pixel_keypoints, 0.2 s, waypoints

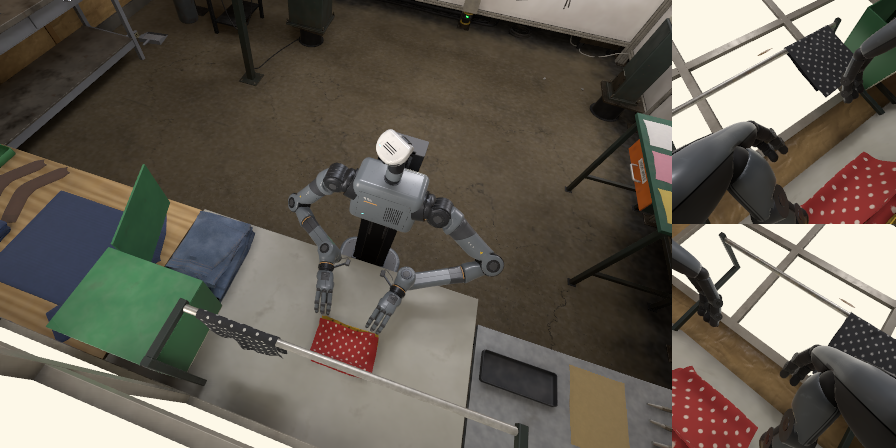R -39 325 1332, -9 97 24, -5 24 -97, 73, tips 17 2 124, 28 91 125, 6 91 125, -17 92 121. L 147 384 1312, -45 84 31, 34 -16 93, 73, tips 16 -2 124, 28 -91 124, 6 -91 125, -17 -91 121. Base. Camera 2290, 5 -51 -86

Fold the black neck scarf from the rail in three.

R486573495485610492483625481t500500500i500501500m500500500r500500500 L549607493535636487529647485t500500500i500500500m500500500r500500500 B500500500
